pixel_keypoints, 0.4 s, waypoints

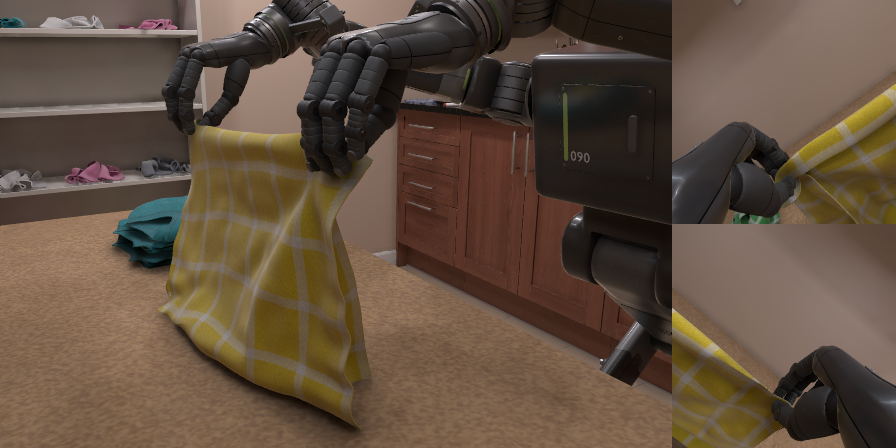R -168 -118 736, -30 95 1, -74 -22 -64, 0, tips 17 43 122, 21 58 125, 4 58 124, -12 54 122, -28 56 110. L -1 -50 481, -33 94 7, 82 25 51, 0, tips 17 -44 122, 21 -59 125, 4 -56 124, -13 -54 121, -28 -56 109. Base. Camera 1122, -1 -97 -26

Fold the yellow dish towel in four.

R425269547403406545390399545t500510496i500492497m500497499 L592273571550478567533468569t501492497i499509497m500502499
